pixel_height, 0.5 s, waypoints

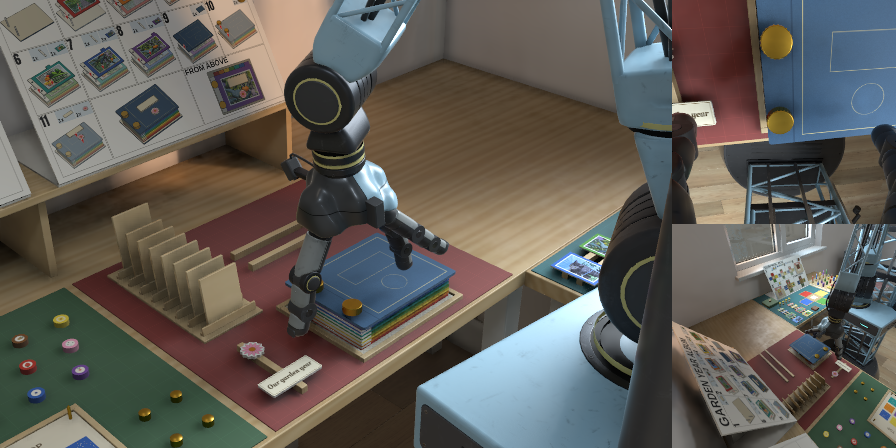R 20 660 982, 9 99 8, 76 -12 64, 150, tips 0 -87 178, 30 125 157, 0 87 179, -30 123 159. Camera 747, 0 50 86, 100 0 0

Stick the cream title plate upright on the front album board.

R347277103499485501498t500501498i500501499m500496499r500502499
